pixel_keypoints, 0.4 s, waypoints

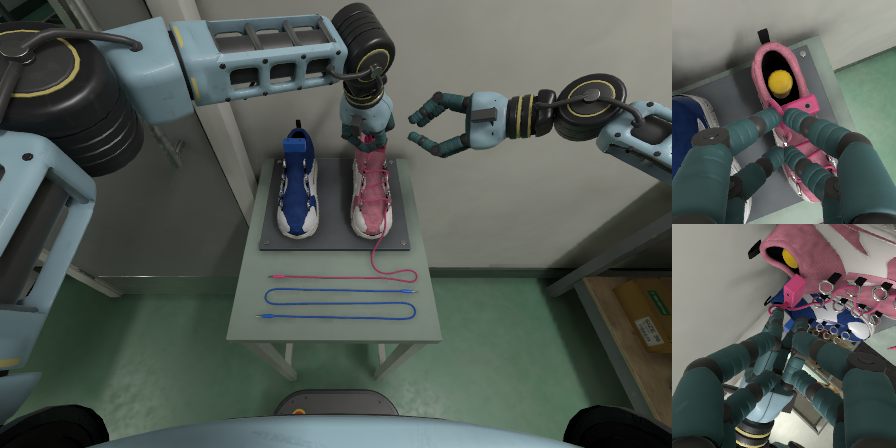R 148 -167 499, -81 -8 58, 0 99 14, 13, tips 19 -14 131, 19 14 131, -19 14 131, -19 -14 131. L 64 -169 562, 15 22 96, 93 31 -22, 0, tips 19 7 130, 19 -9 131, -19 -5 131, -19 5 132. Base. Head 0 55. Camera 1370, 0 -56 -83

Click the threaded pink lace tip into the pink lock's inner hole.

R660344500583345500582370499t500500500i500500500m500500500r500500500 L528313498t500497498i500509495m500506495r500493495 B500500500
